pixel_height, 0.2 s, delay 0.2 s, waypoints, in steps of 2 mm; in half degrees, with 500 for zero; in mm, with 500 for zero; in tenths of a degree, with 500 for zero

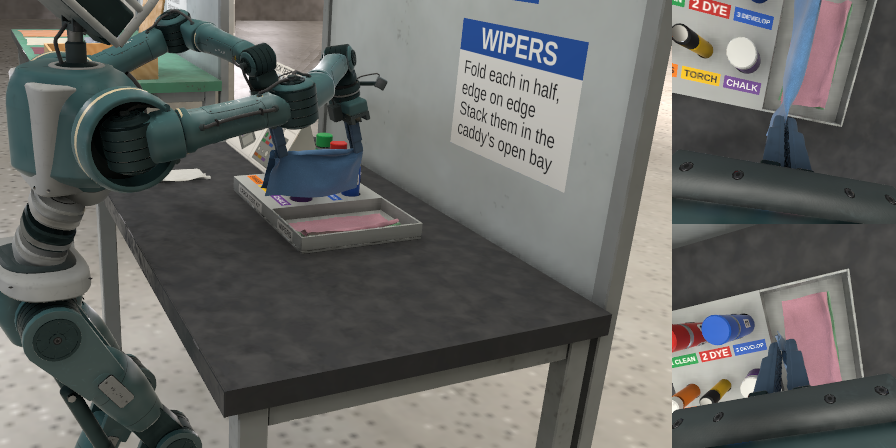R 71 451 1747, 24 96 12, 43 0 -90, 8. L -97 450 1670, 25 96 12, 42 1 -91, 3. Base. Camera 1500, 2 35 94, 100 -5 0

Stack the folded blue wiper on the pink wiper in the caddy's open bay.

R368150517500501500499 L295155517500500500497 B500499500
